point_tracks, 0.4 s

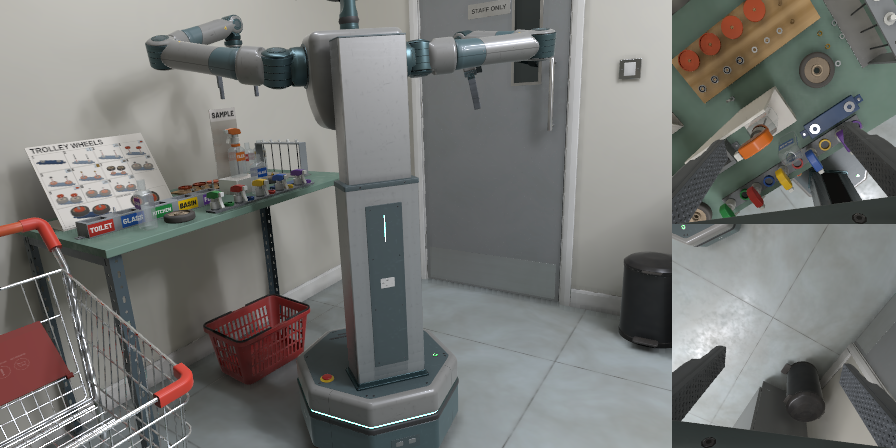R 572 -481 2042, 26 94 20, 26 -27 93, 126. L -382 -513 2000, 8 96 26, 89 -19 41, 128. Base. Camera 1222, -8 -96 -26
0: (470.1, 74.5, 2.017)
1: (476.2, 105.3, 1.974)
2: (476.3, 103.3, 2.109)
10: (234.9, 62.2, 1.968)
11: (256.7, 92.3, 2.030)
12: (220.5, 95.3, 1.970)
base: (0.000, 0.000, 0.000)

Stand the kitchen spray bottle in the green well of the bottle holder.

0: (470.0, 74.5, 2.017)
1: (476.2, 105.3, 1.974)
2: (476.3, 103.3, 2.109)
10: (234.8, 62.2, 1.968)
11: (256.6, 92.3, 2.030)
12: (220.4, 95.4, 1.969)
base: (0.025, -0.103, -0.139)
